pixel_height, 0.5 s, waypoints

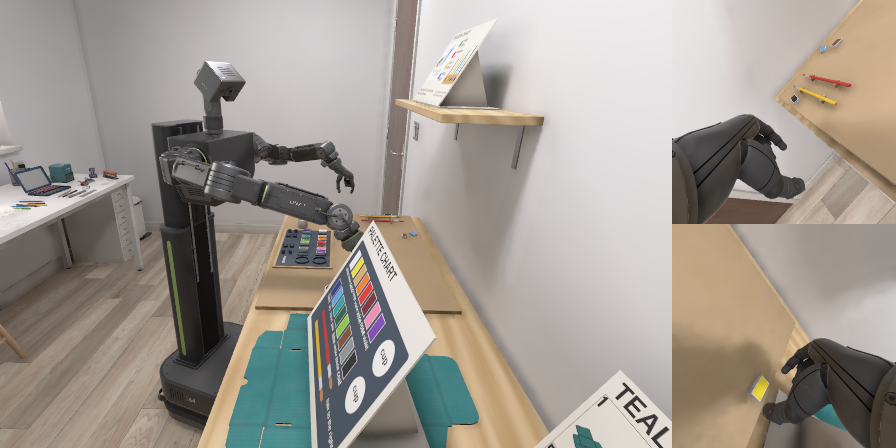R 105 499 858, -4 97 -24, 100 1 -10, 28, tips 13 11 104, 13 67 105, 5 37 62, -8 33 55, -18 32 50. L 56 464 1638, 0 100 0, -99 0 16, 27, tips 13 -12 105, 13 -67 105, 5 -36 62, -8 -34 55, -18 -33 50. Base. Camera 563, 1 36 93, 100 -3 0

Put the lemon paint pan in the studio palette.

R371287061499500499502t500499500i500501500m500500500r500500500l500500500 L344190099500500500499t500501500i500501500m500500499r500500500l500500500 B500500500
